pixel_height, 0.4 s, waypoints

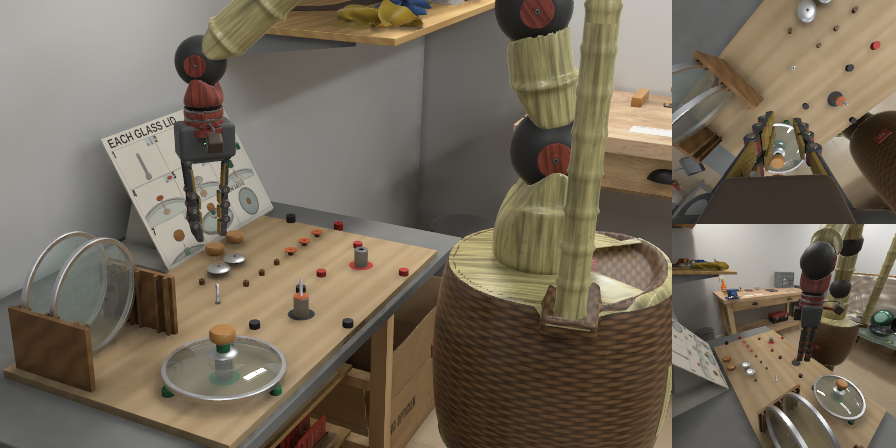R -210 557 1410, 0 100 0, 93 0 37, 29. Base. Camera 772, 0 37 93, 100 -1 0

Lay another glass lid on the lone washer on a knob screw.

R139209256500556501500 B500500500
